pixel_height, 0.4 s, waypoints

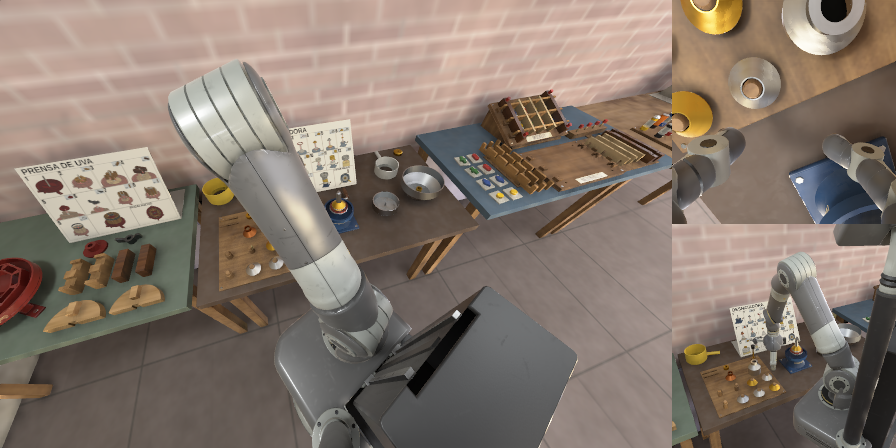R -137 701 523, 1 100 3, 17 -3 98, 62, tips 0 -43 176, 30 124 157, 0 42 178, -30 124 157. Base. Camera 792, 0 80 59, 100 0 0

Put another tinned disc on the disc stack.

R290230069500512501501t500500500i500500500m500500500r500500501 B500500500
